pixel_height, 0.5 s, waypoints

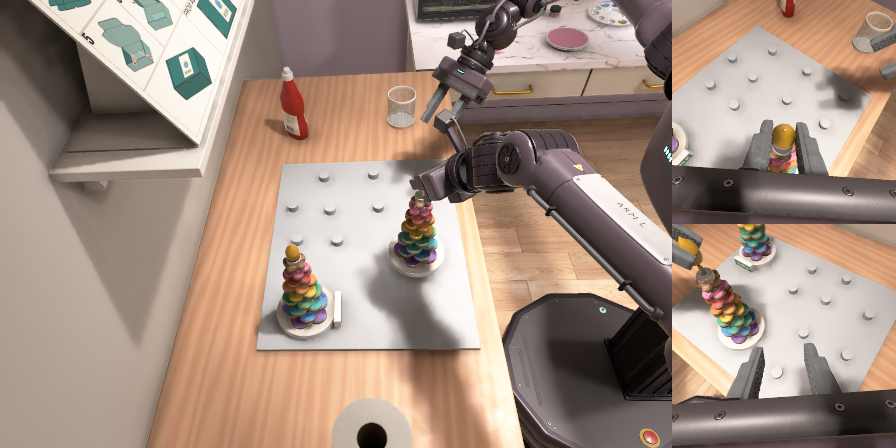R 161 627 778, -56 71 -43, -62 0 79, 40. L 114 612 599, -37 71 60, 85 0 53, 22. Camera 856, -6 77 64, 100 7 0

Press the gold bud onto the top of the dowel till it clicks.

R435121229499501500500 L421185228501501500478
